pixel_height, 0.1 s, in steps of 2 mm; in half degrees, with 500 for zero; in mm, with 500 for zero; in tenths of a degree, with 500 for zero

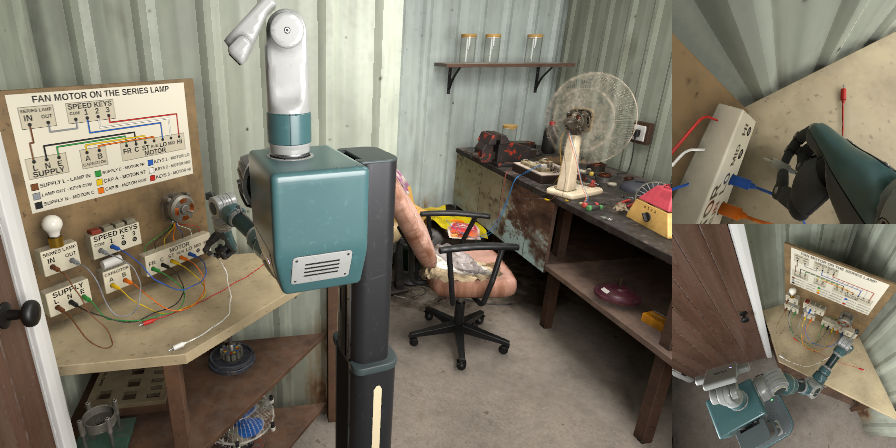R -416 663 1447, -63 77 -11, 55 54 64, 1, tips 18 34 106, 19 56 108, 7 45 63, -10 43 56, -22 42 51. Base. Camera 1520, 0 35 94, 100 0 0

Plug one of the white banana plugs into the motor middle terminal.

R205256427496494505499t501507497i501492495m500500501r500500500l501499500 B500500500
